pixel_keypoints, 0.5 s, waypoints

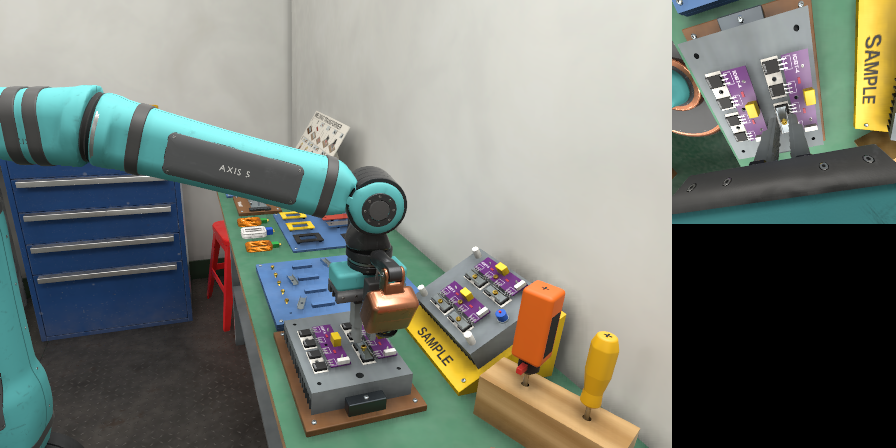R 45 174 741, -3 93 36, 95 -8 30, 14. Base. Camera 497, 3 -93 -36

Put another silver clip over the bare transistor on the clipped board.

R508501726496586713515582716 B500500500
